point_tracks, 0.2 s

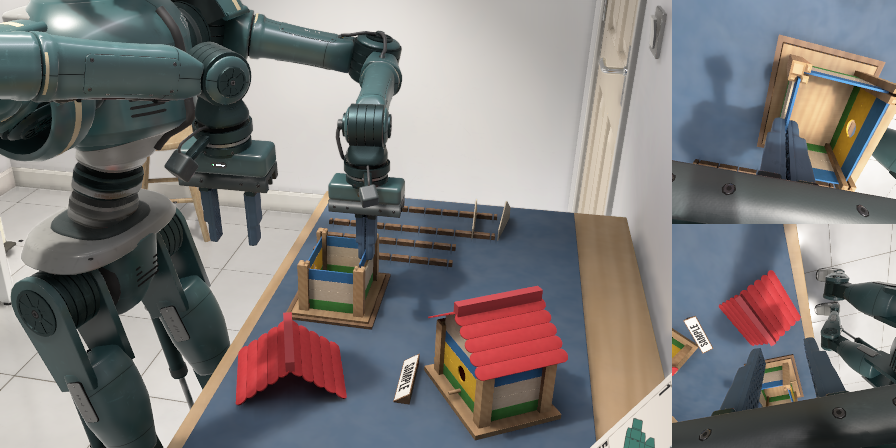R -128 10 961, 3 85 52, -97 -10 21, 40. L 48 42 1210, 1 90 45, -97 -9 21, 1. Base. Camera 1513, -1 -90 -44
0: (223.9, 144.7, 0.899)
1: (256.7, 233.3, 0.955)
2: (211.5, 228.7, 0.968)
10: (365.9, 179.7, 1.156)
11: (359.0, 248.7, 1.212)
12: (371.9, 250.0, 1.207)
base: (0.000, 0.000, 0.000)

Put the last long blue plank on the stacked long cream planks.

0: (223.9, 144.6, 0.899)
1: (256.7, 233.3, 0.955)
2: (211.5, 228.6, 0.968)
10: (366.4, 187.6, 1.162)
11: (359.9, 255.9, 1.217)
12: (372.2, 257.2, 1.213)
